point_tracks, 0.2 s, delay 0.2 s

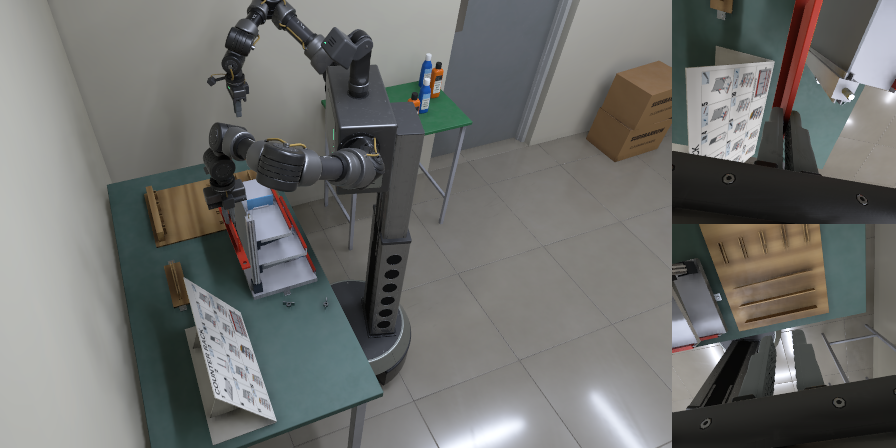R -369 -422 2039, -6 71 70, -38 -67 64, 18. L -315 -17 1606, 0 71 71, 92 -27 28, 4. Base. Camera 2428, 3 -70 -72
0: (234.4, 82.3, 1.955)
1: (238.1, 113.5, 2.027)
2: (235.5, 108.1, 2.051)
10: (222.8, 186.8, 1.521)
11: (232.6, 216.3, 1.609)
12: (224.5, 218.5, 1.602)
base: (0.000, 0.000, 0.000)

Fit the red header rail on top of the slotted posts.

0: (234.6, 82.4, 1.954)
1: (238.3, 113.5, 2.026)
2: (235.6, 108.1, 2.051)
10: (224.2, 152.3, 1.550)
11: (232.7, 183.1, 1.638)
12: (226.1, 184.8, 1.632)
